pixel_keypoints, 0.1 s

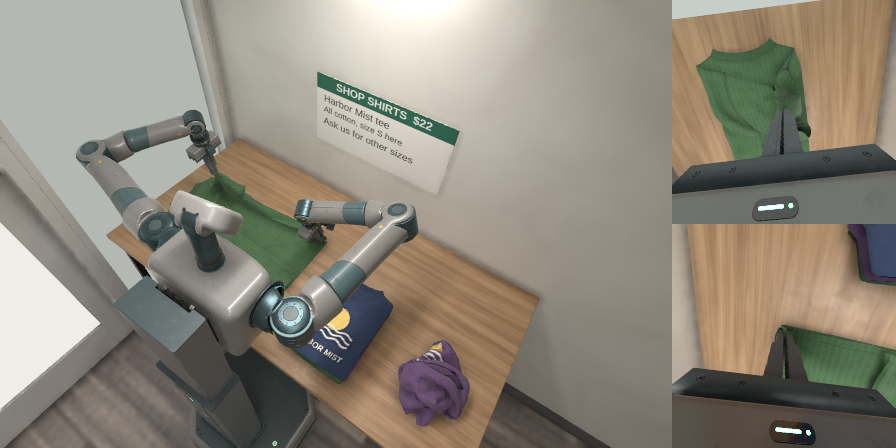R -63 53 1576, 16 37 92, -54 81 -23, 5. L -502 -217 1618, 2 56 83, 57 -68 45, 2. Base. Camera 1319, 4 -63 -78

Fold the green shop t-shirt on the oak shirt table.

R475507499483519499482523501 L363403500376429502370437498 B500500500
